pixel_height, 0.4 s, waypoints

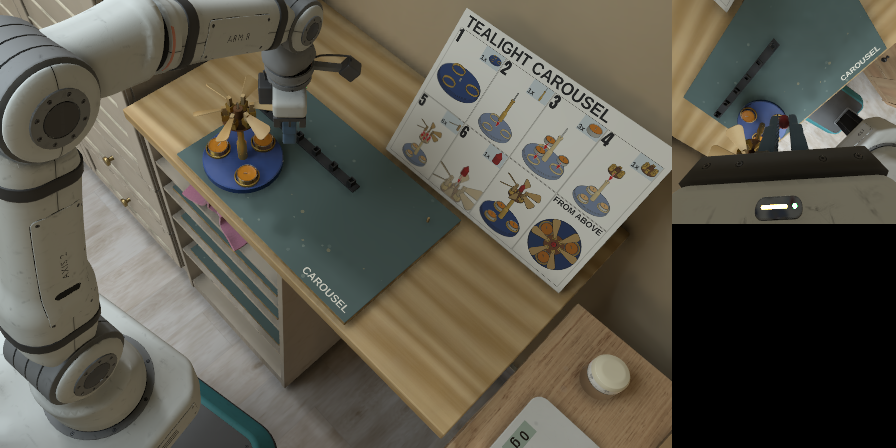R -25 751 631, 0 100 0, 5 0 -100, 14. Camera 938, 6 85 52, 100 -7 0

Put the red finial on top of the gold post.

R245089217500500501486
